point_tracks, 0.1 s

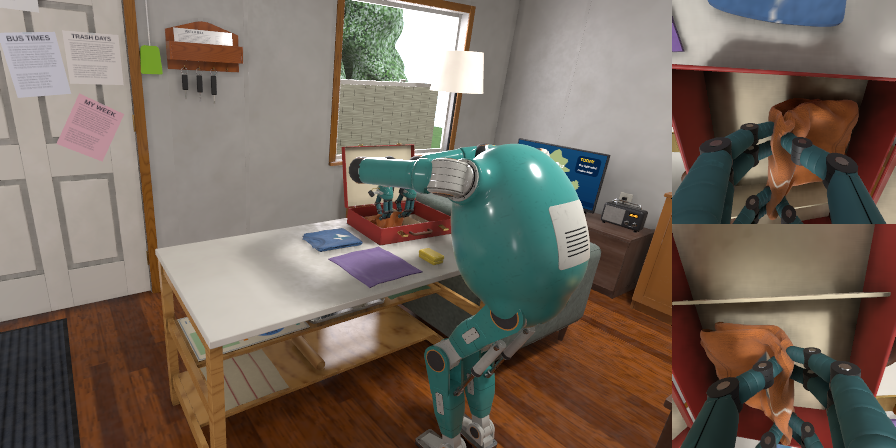R 290 -46 1901, -21 87 44, 46 48 -75, 0, tips 0 -8 145, 12 10 146, -12 9 146. L 197 -40 1859, -8 86 50, -46 -48 75, 3, tips 0 4 143, 12 -16 146, -12 -15 146. Base. Camera 684, 6 -94 -34
0: (407.7, 188.3, 1.849)
1: (398.7, 211.7, 1.909)
2: (401.3, 213.8, 1.893)
3: (0.000, -0.008, 0.145)
4: (0.012, 0.010, 0.146)
5: (-0.012, 0.009, 0.146)
10: (384.1, 189.1, 1.799)
11: (378.8, 212.7, 1.867)
12: (381.7, 215.1, 1.850)
13: (0.000, 0.004, 0.143)
14: (0.012, -0.016, 0.146)
15: (-0.012, -0.015, 0.146)
base: (0.000, 0.000, 0.000)

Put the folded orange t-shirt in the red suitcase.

0: (408.0, 189.0, 1.848)
1: (399.3, 212.7, 1.906)
2: (401.9, 214.7, 1.891)
3: (0.000, 0.014, 0.132)
4: (0.012, -0.007, 0.138)
5: (-0.012, -0.009, 0.137)
10: (384.2, 190.1, 1.798)
11: (379.3, 214.0, 1.864)
12: (381.8, 216.2, 1.849)
13: (0.000, -0.014, 0.133)
14: (0.012, 0.002, 0.139)
15: (-0.012, 0.000, 0.139)
